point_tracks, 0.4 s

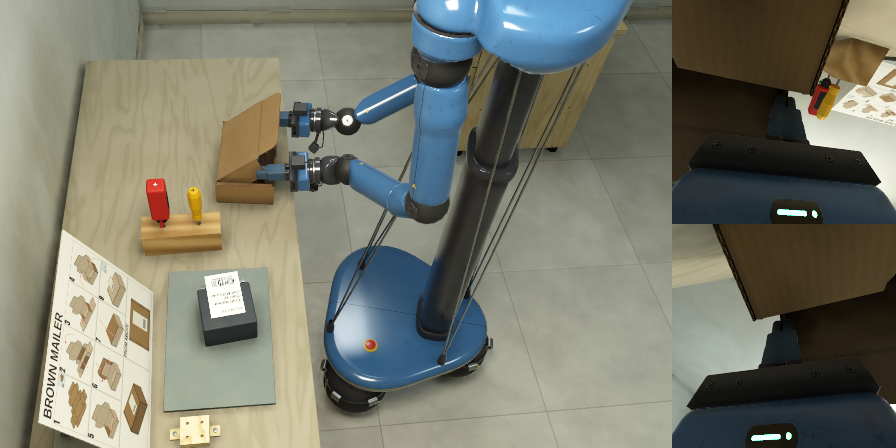R -191 -289 1943, -100 -4 3, -5 74 -67, 2. L -192 -131 1819, -100 4 -4, 5 82 -57, 2. Base. Camera 1463, 7 -62 -78
0: (308.9, 119.1, 1.939)
1: (265.6, 114.8, 1.950)
2: (264.6, 119.9, 1.936)
10: (306.9, 170.1, 1.823)
11: (260.0, 175.1, 1.813)
12: (260.1, 168.5, 1.825)
base: (0.000, 0.000, 0.000)

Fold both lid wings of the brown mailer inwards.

0: (308.9, 119.1, 1.939)
1: (265.6, 115.1, 1.950)
2: (264.7, 119.7, 1.937)
10: (306.9, 170.0, 1.823)
11: (260.0, 177.9, 1.808)
12: (260.1, 165.8, 1.830)
